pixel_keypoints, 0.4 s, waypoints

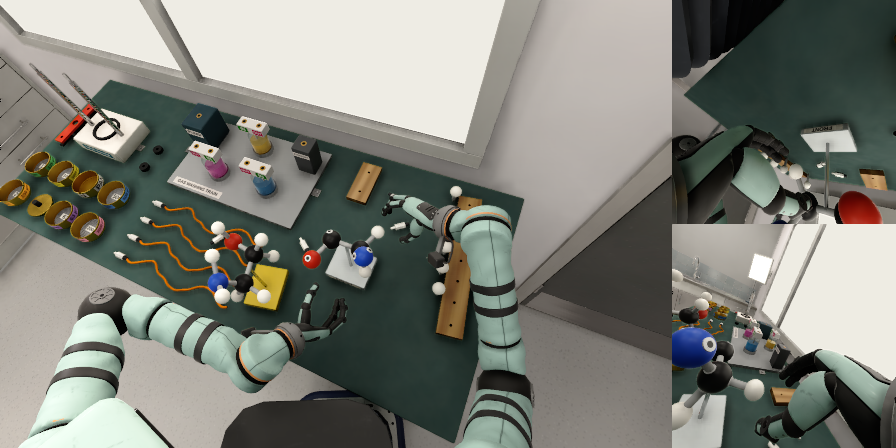R 124 2 759, -37 38 85, -48 -86 17, 53, tips 13 7 105, 18 72 106, 4 72 106. L -18 148 749, 31 -79 52, -70 -56 -44, 53, tips 12 -7 104, 18 -72 106, 3 -73 105. Base. Camera 850, -13 -46 -88

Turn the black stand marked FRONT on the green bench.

R598467508576522517559472516t500500500i500500500m500500500 L469669428481577475500610466t500499500i500499500 B500500500
